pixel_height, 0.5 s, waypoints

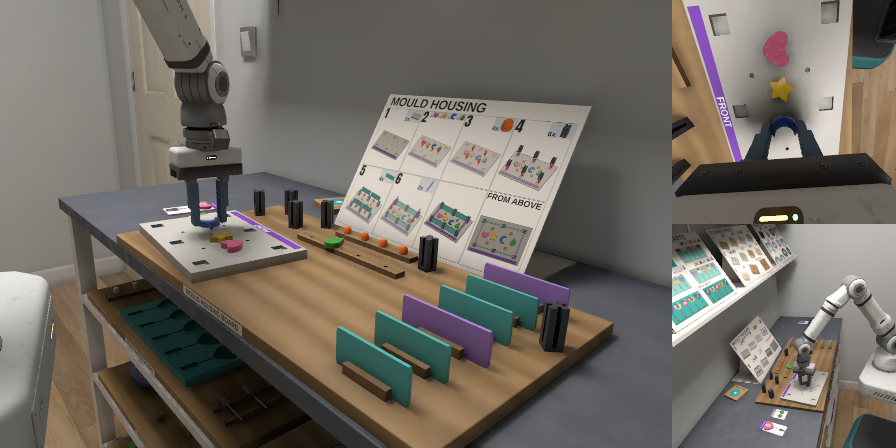R -216 243 840, 0 100 0, -83 0 -57, 36. Camera 305, 1 29 96, 100 -2 0

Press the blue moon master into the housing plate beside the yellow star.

R208220054500498499464
